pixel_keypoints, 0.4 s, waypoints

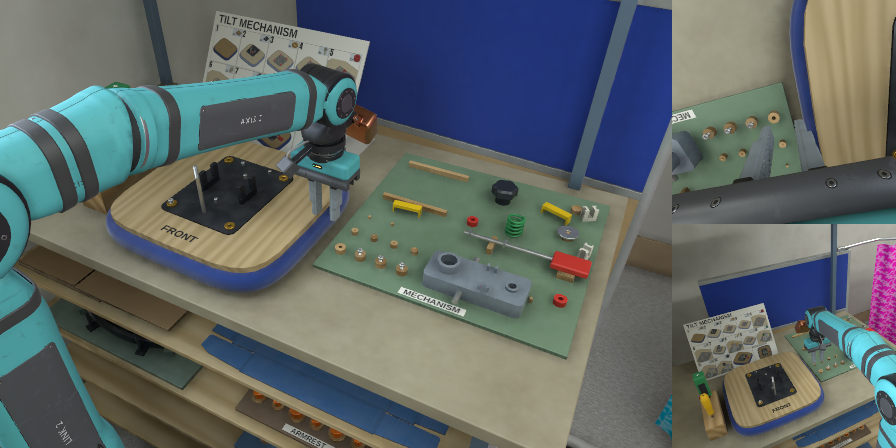R -18 -25 1037, 1 78 63, -87 -31 39, 26. Base. Camera 739, -1 -78 -63

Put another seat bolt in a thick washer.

R525436516535523514513512514 B500500500
